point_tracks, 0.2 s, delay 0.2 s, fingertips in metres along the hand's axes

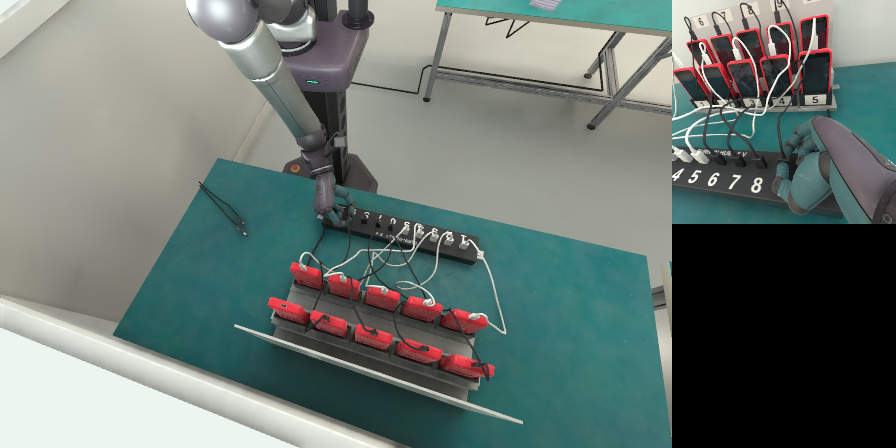R 41 -13 805, 69 57 44, -42 81 -40, 0, tips 18 36 106, 19 54 108, 7 45 63, -10 43 56, -22 42 51. Base. Camera 754, -6 -45 -89
0: (318.1, 189.6, 0.752)
1: (352.3, 215.0, 0.809)
2: (349.3, 221.1, 0.801)
3 thumb: (0.018, 0.036, 0.106)
4 index: (0.019, 0.054, 0.108)
5 middle: (0.007, 0.045, 0.063)
6 ring: (-0.010, 0.043, 0.056)
7 little: (-0.022, 0.042, 0.051)
base: (0.000, 0.000, 0.000)

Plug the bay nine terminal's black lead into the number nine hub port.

0: (319.1, 190.2, 0.754)
1: (352.9, 215.3, 0.812)
2: (349.9, 221.5, 0.804)
3 thumb: (0.020, 0.055, 0.095)
4 index: (0.023, 0.035, 0.094)
7 little: (-0.021, 0.042, 0.052)
